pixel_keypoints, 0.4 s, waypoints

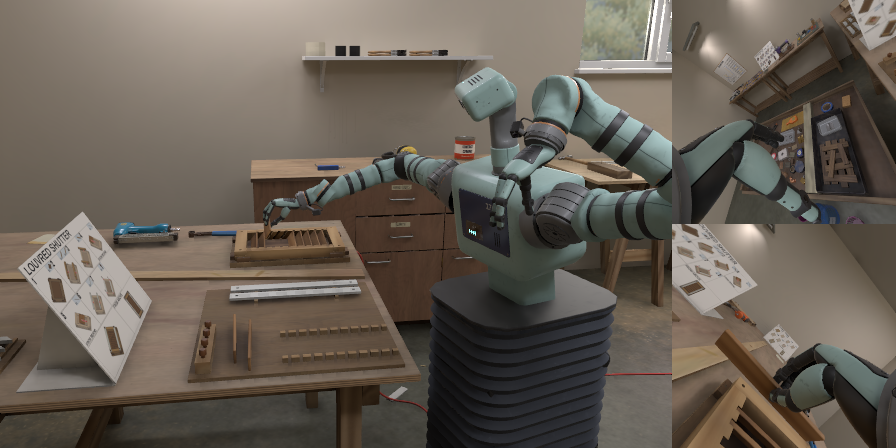R -217 -3 1850, -56 82 16, -82 -51 -26, 1, tips 12 32 104, 20 46 106, 5 46 106. L 285 -14 914, 1 96 28, 74 -19 64, 81, tips 13 10 103, 18 -89 104, 3 -90 105. Base. Camera 1441, 0 -96 -28

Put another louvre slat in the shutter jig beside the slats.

R463456550443498548440495549t501511496i499495498m500495497 L681373500691476500658494500 B500500500
